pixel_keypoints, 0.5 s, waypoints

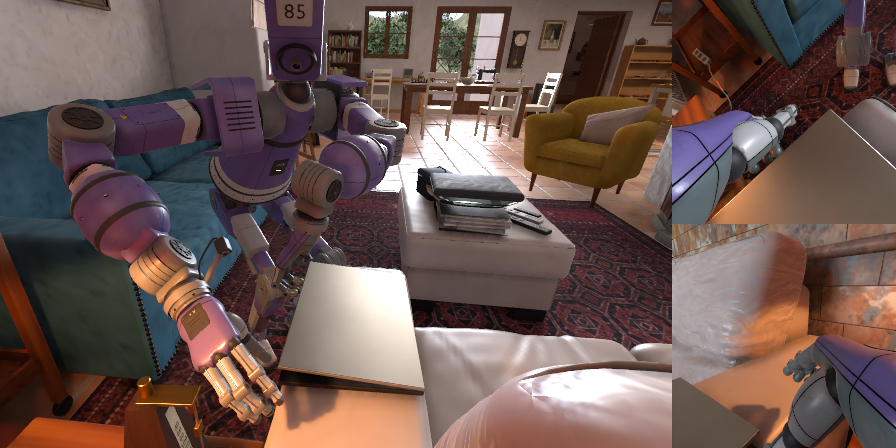R -94 207 481, 63 73 28, 27 13 -95, 94, tips 15 -8 124, 21 101 126, 4 101 125, -12 102 121. L -41 126 710, 41 87 27, 88 -30 -36, 0, tips 64 -96 80, 22 -77 103, 5 -84 111, -13 -78 106. Camera 624, 1 -91 -41

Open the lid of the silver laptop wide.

R383645504441698507452769499t500499500i500500500m500499500r500499500 L465513497t500500500i501498501r500500500
